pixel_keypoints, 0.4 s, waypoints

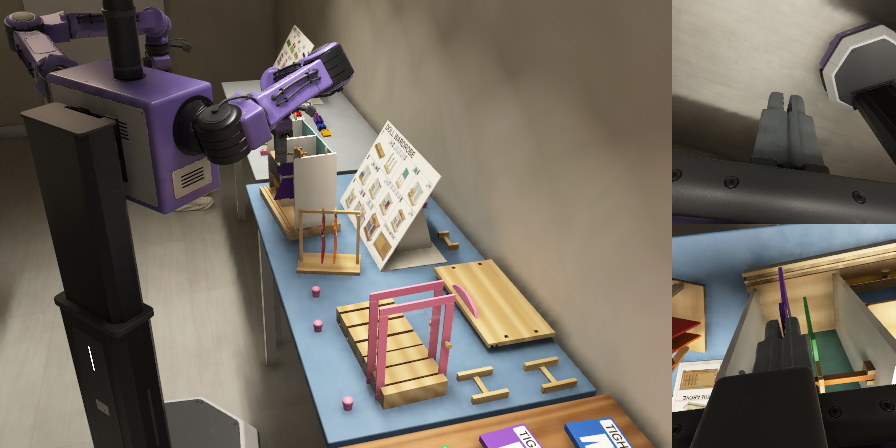R -155 -188 1831, -1 88 48, -34 -45 83, 4. L -513 -383 1943, 0 87 49, 42 44 -79, 4. Base. Camera 962, 1 -87 -49

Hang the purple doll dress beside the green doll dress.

R451341505453402507451399503 L323247500329310498327304502
